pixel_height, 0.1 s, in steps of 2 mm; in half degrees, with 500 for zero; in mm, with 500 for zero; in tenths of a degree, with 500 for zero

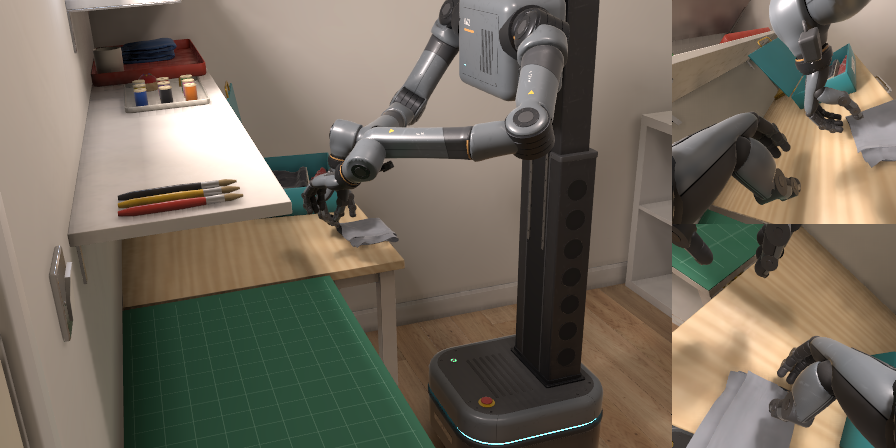R -23 740 1857, 39 92 9, -91 40 -15, 32, tips 17 22 123, 26 71 124, 6 72 124, -15 72 121. L -58 663 1706, -18 97 18, 69 26 -68, 40, tips 17 -18 124, 26 -75 125, 6 -75 124, -15 -76 121. Base. Camera 1581, -2 38 93, 100 6 0

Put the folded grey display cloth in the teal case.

R344211428498498509504t500497500i500503500m500501500r500501500 L327210459500500500501t500501500i500500500m500500500r500500500 B500500500
